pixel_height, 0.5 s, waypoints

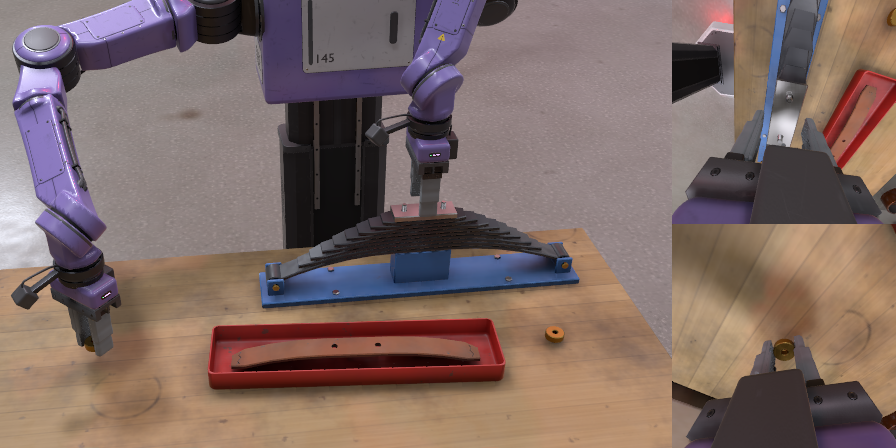R -360 852 985, 0 100 0, 82 0 -57, 29. L 147 727 1194, 0 100 0, 14 0 -99, 54. Base. Camera 894, 0 55 84, 100 0 0

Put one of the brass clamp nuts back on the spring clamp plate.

R167297092500428500471 L463200188499501500500 B500500500
